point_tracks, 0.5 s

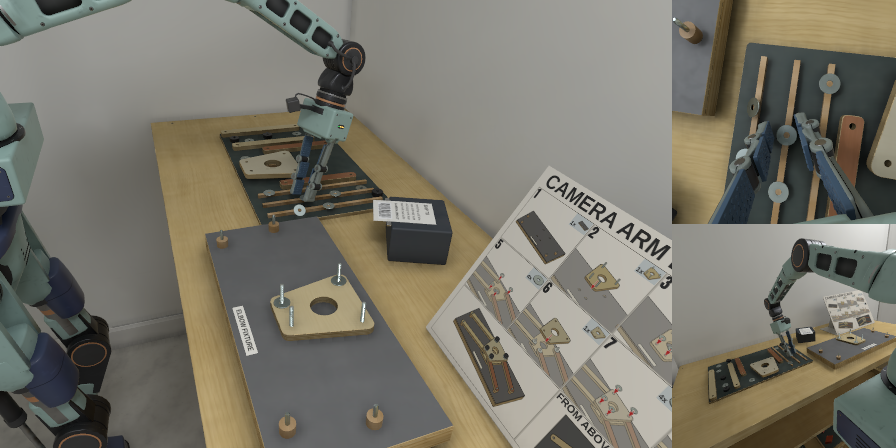R -68 -76 1050, -30 91 29, -69 -42 59, 30. Base. Camera 541, 5 -84 -53
0: (319.5, 133.8, 1.015)
1: (311.0, 191.9, 1.035)
2: (295.9, 183.1, 1.065)
base: (0.000, 0.000, 0.000)

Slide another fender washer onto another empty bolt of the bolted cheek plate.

0: (319.4, 135.8, 1.017)
1: (309.3, 192.7, 1.041)
2: (297.5, 185.9, 1.064)
